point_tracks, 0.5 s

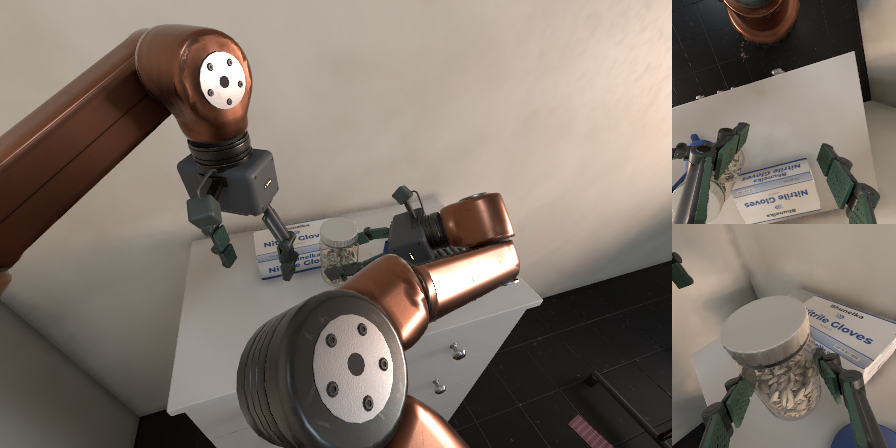R 9 68 577, -83 29 47, 23 -60 77, 74. L -123 59 442, 2 75 66, -96 -16 21, 91. Camera 544, 0 -78 -62
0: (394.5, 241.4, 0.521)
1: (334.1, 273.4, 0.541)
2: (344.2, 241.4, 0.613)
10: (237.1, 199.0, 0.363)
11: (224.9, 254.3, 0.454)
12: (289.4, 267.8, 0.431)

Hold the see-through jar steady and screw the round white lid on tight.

0: (404.9, 204.4, 0.600)
1: (351.0, 224.1, 0.646)
2: (365.5, 205.1, 0.705)
10: (233.7, 199.2, 0.363)
11: (221.8, 254.7, 0.454)
12: (286.1, 268.3, 0.431)
